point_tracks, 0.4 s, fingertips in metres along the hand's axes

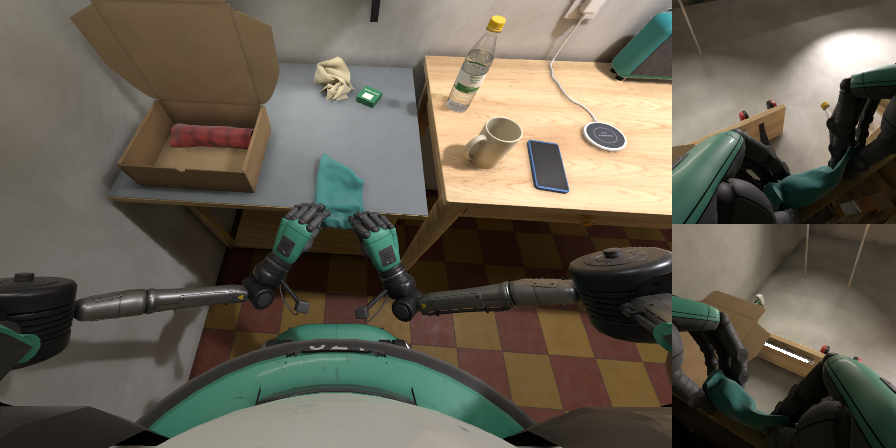R 43 -8 608, -44 -61 66, -14 -68 -72, 0, tips 15 36 125, 20 50 125, 5 49 126, -12 47 122, -28 49 109. L -30 -14 615, 54 -50 68, -23 69 69, 15, tips 15 -33 124, 21 -64 125, 4 -64 125, -12 -60 122, -28 -62 109. Base. Head 0 55. Camera 543, 0 -46 -89
0: (381.6, 254.4, 0.529)
1: (353.6, 222.6, 0.615)
2: (352.8, 216.8, 0.601)
3 thumb: (0.015, 0.036, 0.125)
4 index: (0.020, 0.050, 0.125)
5 middle: (0.005, 0.049, 0.126)
6 ring: (-0.012, 0.047, 0.122)
7 little: (-0.028, 0.049, 0.109)
10: (289.6, 245.1, 0.533)
11: (321.0, 222.5, 0.627)
12: (323.9, 212.1, 0.602)
13 thumb: (0.015, -0.033, 0.124)
14 index: (0.021, -0.064, 0.125)
15 middle: (0.004, -0.064, 0.125)
16 ring: (-0.012, -0.060, 0.122)
17 little: (-0.028, -0.062, 0.109)
base: (0.000, 0.000, 0.000)
head: (0.001, 0.959)

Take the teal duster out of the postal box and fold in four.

0: (381.7, 254.4, 0.528)
1: (353.7, 222.7, 0.615)
2: (352.9, 216.8, 0.600)
3 thumb: (0.019, 0.070, 0.111)
4 index: (0.019, 0.032, 0.117)
5 middle: (0.005, 0.040, 0.121)
7 little: (-0.028, 0.050, 0.109)
10: (289.0, 246.0, 0.531)
11: (320.6, 223.3, 0.625)
12: (323.5, 212.6, 0.600)
13 thumb: (0.015, -0.032, 0.124)
14 index: (0.021, -0.063, 0.125)
16 ring: (-0.012, -0.059, 0.122)
